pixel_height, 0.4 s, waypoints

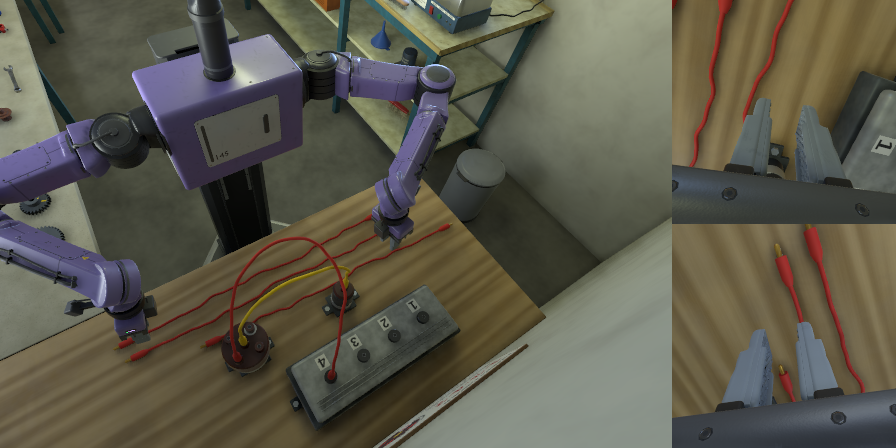R -369 849 234, -10 99 -13, -37 9 93, 24. L 199 836 477, 14 99 2, 64 -8 -77, 24. Base. Camera 988, 6 85 53, 100 -7 0

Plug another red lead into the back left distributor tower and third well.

R140321088480487557500 L362214091541510454500 B500500500
